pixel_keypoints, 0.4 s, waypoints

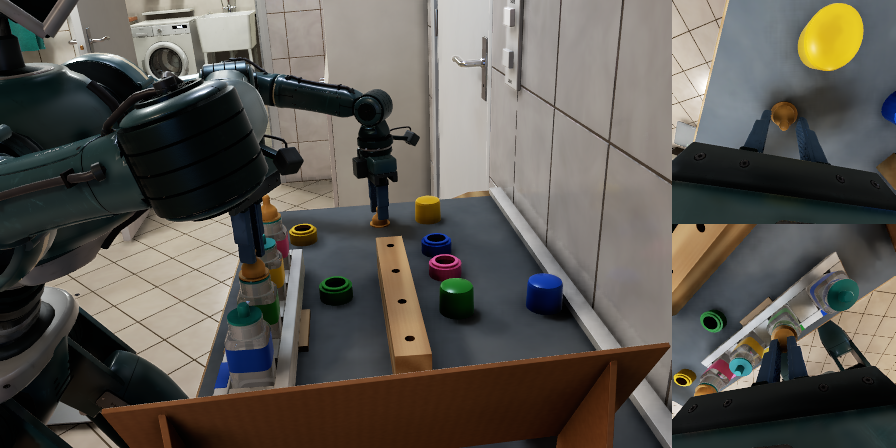R -110 34 796, 8 92 39, -41 39 -83, 11. L 88 -29 1240, 8 92 39, 26 36 -90, 36. Base. Camera 509, -8 -92 -39

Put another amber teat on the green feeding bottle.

R403409501420534499410546503 L539392500547484500538470500 B500500500
